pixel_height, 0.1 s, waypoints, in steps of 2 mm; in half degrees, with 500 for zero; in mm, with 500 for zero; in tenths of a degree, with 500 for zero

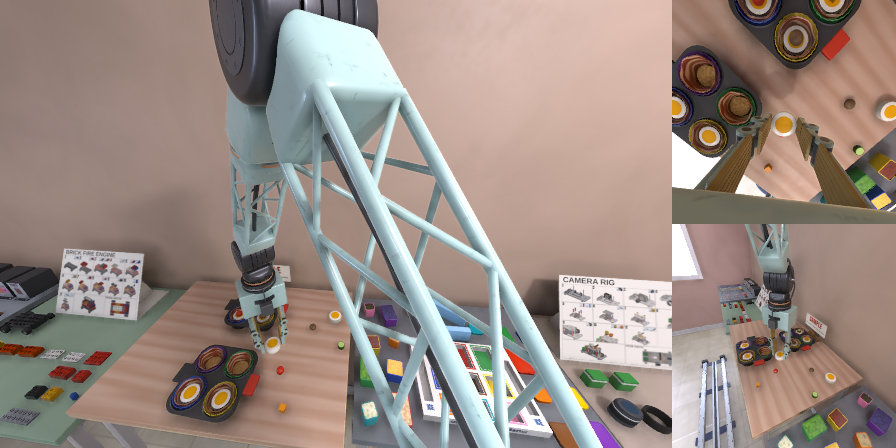R -206 652 488, 1 100 1, 88 -2 48, 49. Base. Camera 1597, 0 44 90, 100 0 0

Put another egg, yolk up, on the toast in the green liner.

R261341476499501502497 B500500500
